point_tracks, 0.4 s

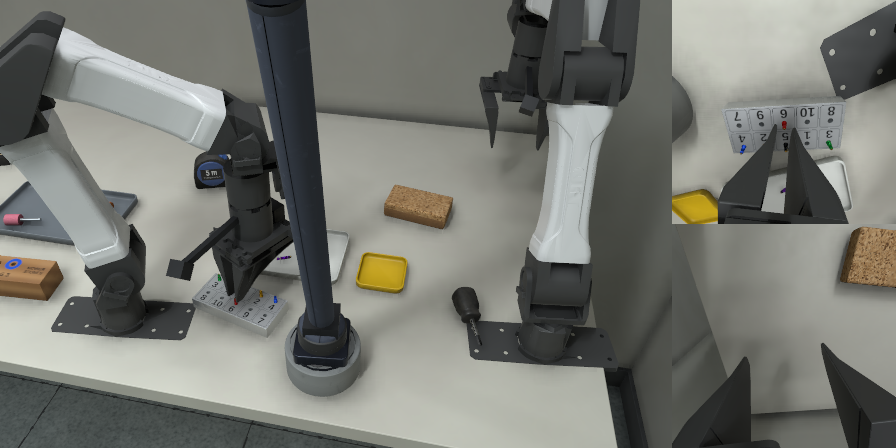R 309 -141 980, -1 77 64, -100 -6 6, 75. L -145 97 819, -1 78 63, -74 -43 52, 16. Camera 647, 0 -76 -64
0: (530.8, 75.9, 0.903)
1: (542.8, 142.5, 0.977)
2: (486.8, 139.5, 0.983)
10: (224.3, 226.0, 0.744)
11: (226.0, 284.6, 0.829)
12: (242.1, 296.7, 0.810)

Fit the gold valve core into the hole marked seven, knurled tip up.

0: (530.8, 75.9, 0.903)
1: (542.8, 142.5, 0.977)
2: (486.7, 139.5, 0.983)
10: (242.2, 215.8, 0.741)
11: (243.2, 275.5, 0.826)
12: (259.8, 287.3, 0.808)
